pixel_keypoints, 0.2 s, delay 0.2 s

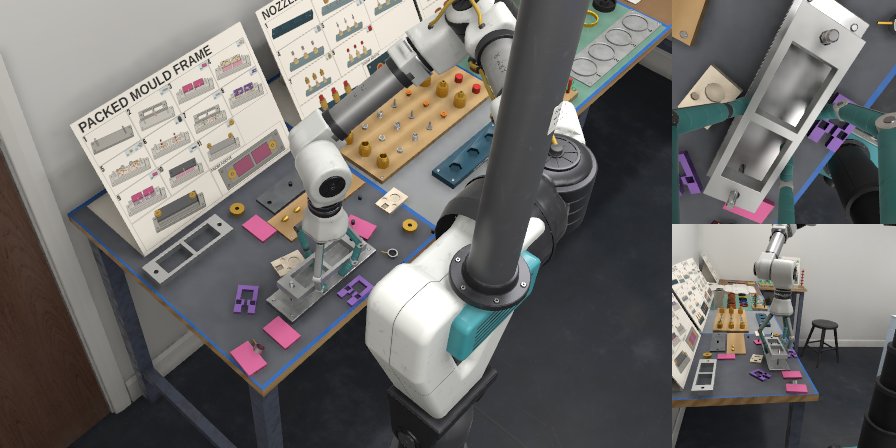R -19 96 1669, 0 63 78, 72 54 -44, 52, tips 0 -39 199, 24 17 198, -23 16 197. Base. Camera 2182, 1 -63 -78

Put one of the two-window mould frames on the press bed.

R488515499471551503507594496t500490501i519507502m480508503 B500500500
